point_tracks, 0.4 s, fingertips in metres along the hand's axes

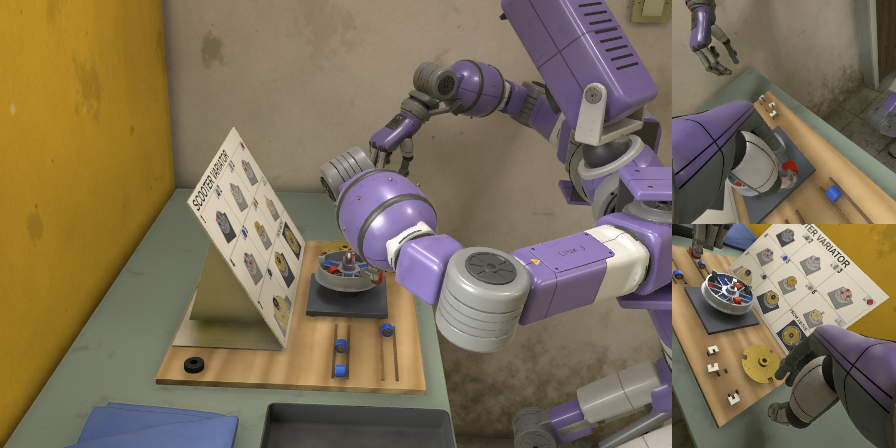R 113 -88 1468, -2 91 40, -88 18 -45, 29, tips 15 25 124, 23 69 126, 6 69 125, -10 40 66. L 67 78 1176, 3 93 37, -27 36 -89, 2, tips 15 -35 124, 16 -59 125, 6 -44 66, -10 -41 58. Base. Camera 657, 2 -92 -40
0: (392.9, 123.6, 1.420)
1: (399.7, 178.5, 1.479)
2: (379.8, 182.1, 1.458)
3 thumb: (0.015, 0.025, 0.124)
4 index: (0.023, 0.069, 0.126)
5 middle: (0.006, 0.069, 0.125)
6 ring: (-0.010, 0.040, 0.066)
10: (375.2, 201.8, 1.132)
11: (374.4, 273.2, 1.166)
12: (377.3, 267.7, 1.186)
13 thumb: (0.015, -0.035, 0.124)
14 index: (0.016, -0.059, 0.125)
15 middle: (0.006, -0.044, 0.066)
16 ring: (-0.010, -0.041, 0.058)
base: (0.000, 0.000, 0.000)

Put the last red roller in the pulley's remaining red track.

0: (393.0, 123.5, 1.420)
1: (399.7, 178.5, 1.479)
2: (379.8, 182.0, 1.457)
6 ring: (-0.010, 0.041, 0.065)
10: (358.4, 180.7, 1.192)
11: (360.4, 249.5, 1.225)
12: (365.4, 245.3, 1.241)
13 thumb: (0.016, -0.045, 0.121)
14 index: (0.017, -0.049, 0.122)
15 middle: (0.006, -0.044, 0.063)
16 ring: (-0.010, -0.042, 0.056)
